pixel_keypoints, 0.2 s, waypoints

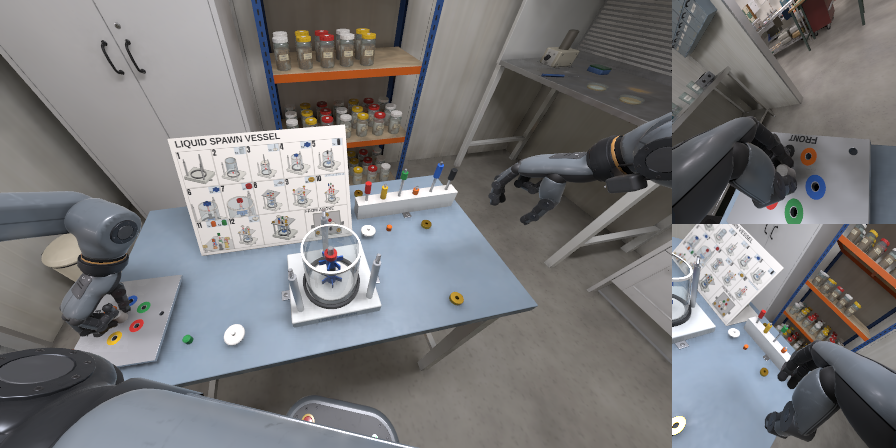R 347 -33 463, -1 67 74, -46 -66 60, 44, tips 17 16 124, 26 77 124, 6 77 125, -13 40 66. L -464 188 497, 1 67 74, 56 -61 55, 11, tips 17 -32 123, 25 -59 124, 6 -62 124, -13 -40 63. Base. Head 10 48. Camera 540, 0 -67 -74

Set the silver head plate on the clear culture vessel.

R717391499689488503662460496t500500500i500500500m500500500r500500500 L225579453281617457270630467t505465482i498519492m500518491r500500497 B500500500
